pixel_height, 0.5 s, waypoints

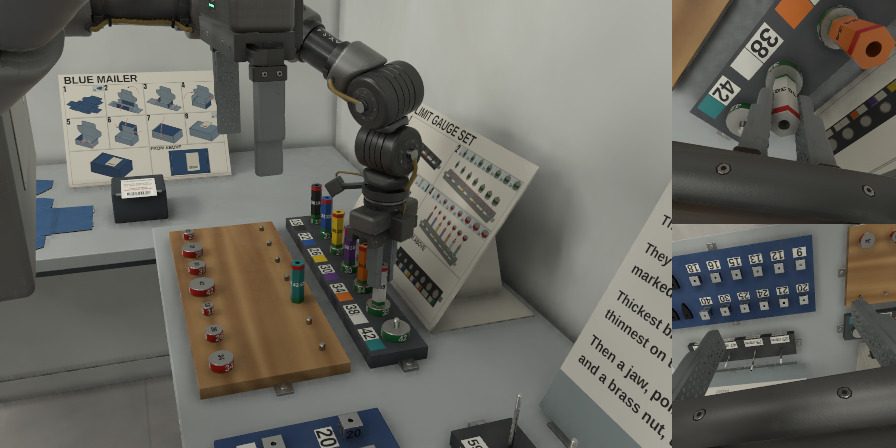R -71 154 512, 0 100 0, -40 0 92, 110. L 84 472 852, 1 100 0, 67 0 74, 20. Base. Camera 540, 1 41 91, 100 -3 0

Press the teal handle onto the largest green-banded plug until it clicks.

R248136386 L380275067500500500512 B500500500
